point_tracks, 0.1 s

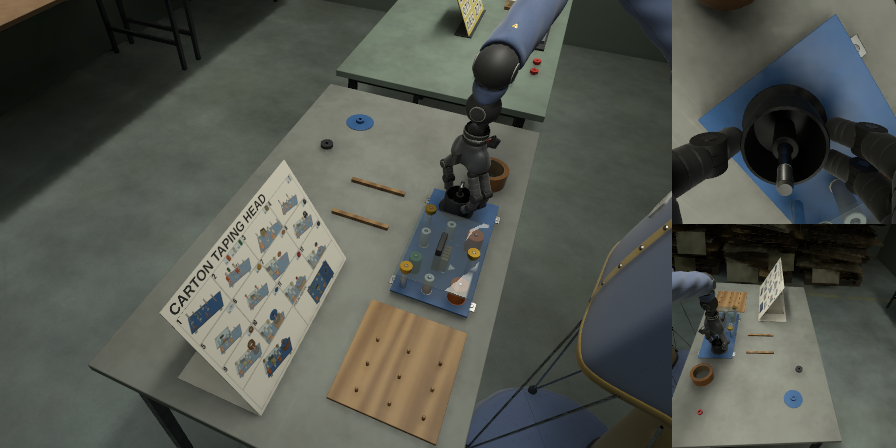R 321 -75 1223, -1 69 72, 45 65 -61, 67, tips 0 -45 174, 15 44 175, -15 44 175. Base. Camera 903, 0 -69 -73
0: (468.5, 157.6, 1.136)
1: (448.7, 184.1, 1.249)
2: (468.9, 204.5, 1.196)
3: (0.000, -0.045, 0.174)
4: (0.015, 0.044, 0.175)
5: (-0.015, 0.044, 0.175)
base: (0.000, 0.000, 0.000)

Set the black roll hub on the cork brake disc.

0: (469.4, 152.9, 1.126)
1: (449.0, 179.7, 1.241)
2: (470.2, 200.9, 1.186)
3: (0.000, -0.047, 0.177)
4: (0.015, 0.047, 0.178)
5: (-0.015, 0.047, 0.178)
